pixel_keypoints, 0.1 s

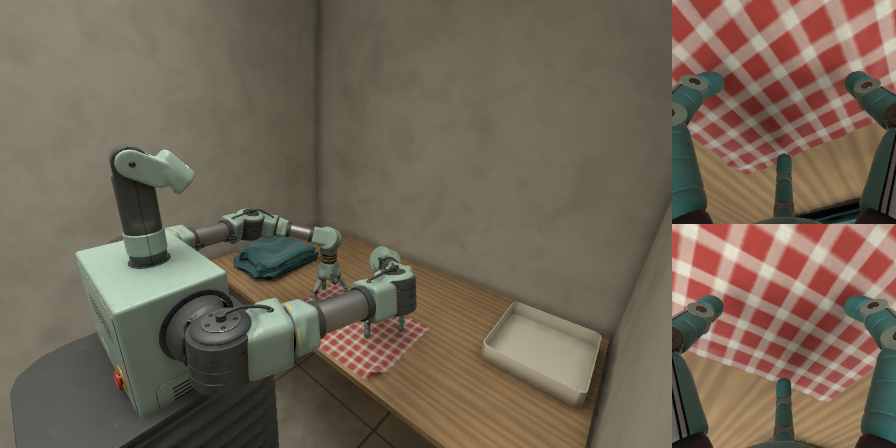R 146 335 1047, -2 93 35, 69 -25 68, 117, tips 0 -67 147, 58 33 147, -57 33 147. L -29 274 1201, -2 93 36, -69 24 -68, 117, tips 0 67 147, 57 -33 147, -57 -33 147. Base. Camera 1531, 2 -93 -36

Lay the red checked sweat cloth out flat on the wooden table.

R545604503529666500555635506t500496500i503502500m496503500 L492566503477619500505596506t500504500i504497500m495497500 B500500500
